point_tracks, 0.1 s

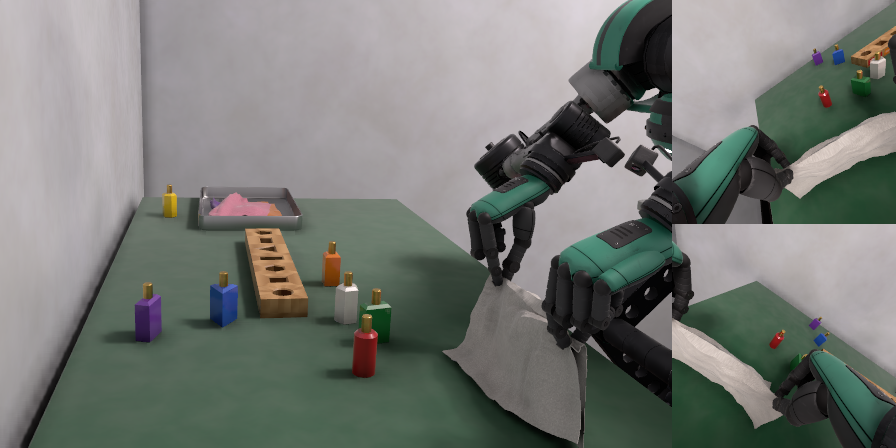R 210 68 847, -5 99 13, -98 -3 -20, 0, tips 15 36 125, 18 46 124, 6 45 63, -10 43 56, -22 42 51. L 240 115 655, -11 94 33, 98 5 20, 0, tips 16 -42 122, 17 -56 124, 7 -45 62, -10 -43 56, -22 -42 51. Base. Camera 370, 5 -97 -24
0: (504.0, 183.8, 0.831)
1: (502.9, 275.4, 0.849)
2: (488.7, 275.3, 0.845)
3: (0.015, 0.036, 0.125)
4: (0.018, 0.046, 0.124)
5: (0.006, 0.045, 0.063)
6: (-0.010, 0.043, 0.056)
7: (-0.022, 0.042, 0.051)
10: (602.0, 225.6, 0.616)
11: (581.7, 337.0, 0.657)
12: (563.8, 336.8, 0.653)
13: (0.016, -0.042, 0.122)
14: (0.017, -0.056, 0.124)
15: (0.007, -0.045, 0.062)
16: (-0.010, -0.043, 0.056)
17: (-0.022, -0.042, 0.051)
base: (0.000, 0.000, 0.000)

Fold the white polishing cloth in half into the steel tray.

0: (504.6, 171.4, 0.830)
1: (501.9, 263.4, 0.848)
2: (487.7, 262.9, 0.844)
3: (0.020, 0.076, 0.103)
4: (0.025, 0.013, 0.101)
6: (-0.011, 0.042, 0.056)
7: (-0.021, 0.041, 0.051)
10: (603.3, 208.5, 0.615)
11: (580.7, 321.0, 0.656)
12: (562.9, 320.3, 0.652)
13: (0.020, -0.073, 0.105)
14: (0.023, -0.025, 0.106)
16: (-0.010, -0.043, 0.055)
